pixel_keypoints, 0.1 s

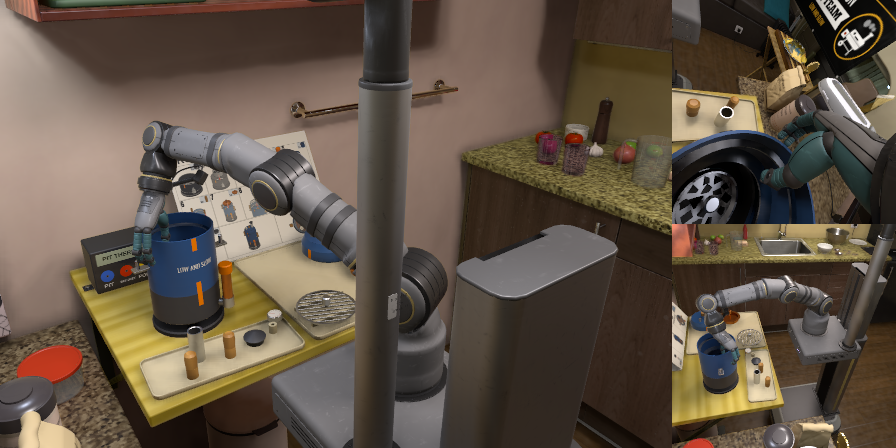R -349 54 1106, 2 84 54, -31 52 -80, 46, tips 13 10 105, 20 69 105, 5 68 106. Base. Camera 718, 0 -90 -43

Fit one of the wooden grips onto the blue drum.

R306427478328499477310523481t500500500i500500500m500500500 B500500500
